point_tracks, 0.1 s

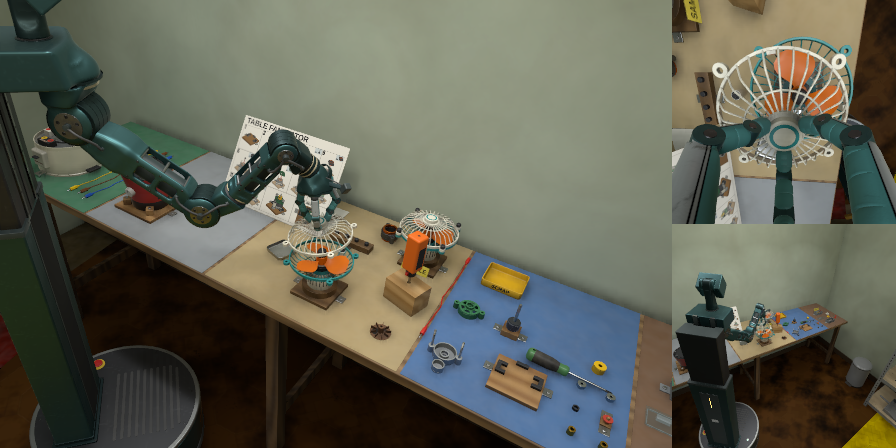R -46 -11 1309, 6 82 57, -88 32 -36, 34, tips 0 -24 151, 23 13 152, -23 13 152. Base. Camera 1747, 7 -82 -56
0: (313.7, 179.3, 1.240)
1: (326.7, 215.6, 1.319)
2: (308.3, 222.1, 1.299)
3: (0.000, -0.024, 0.151)
4: (0.023, 0.013, 0.152)
5: (-0.023, 0.013, 0.152)
base: (0.000, 0.000, 0.000)

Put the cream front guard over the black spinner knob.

0: (323.5, 187.7, 1.226)
1: (328.7, 226.0, 1.301)
2: (314.8, 229.2, 1.286)
3: (0.000, -0.011, 0.145)
4: (0.003, 0.002, 0.141)
5: (-0.003, 0.001, 0.141)
